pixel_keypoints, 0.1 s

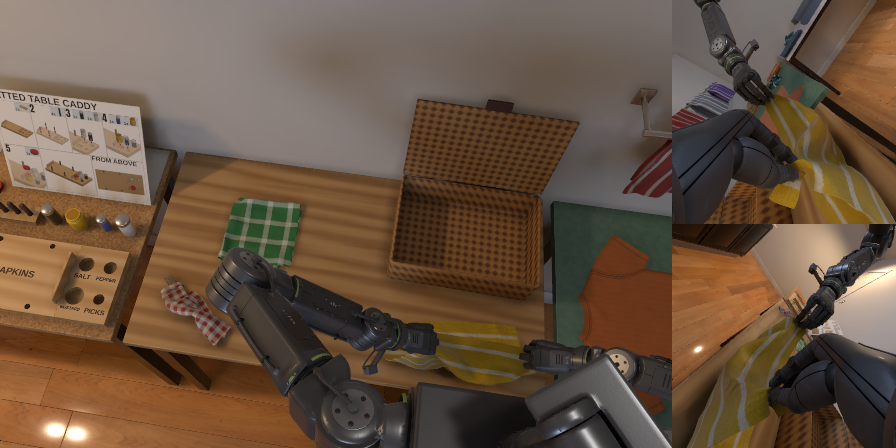R 421 303 1217, -18 20 96, -97 -18 -15, 0, tips 13 32 105, 19 42 106, 4 41 105, -11 38 102, -23 39 92. L 195 273 1231, 24 26 94, -96 -8 27, 0, tips 11 -31 105, 18 -42 106, 1 -42 106, -11 -38 103, -24 -40 92. Base. Camera 1420, 1 -45 -89

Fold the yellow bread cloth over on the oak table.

R713729521689727518681725519t504528486i497486493m501493497r500500500l500500500 L580699520579702518588705519t505469485i498517492m503509495r500499500l500499500
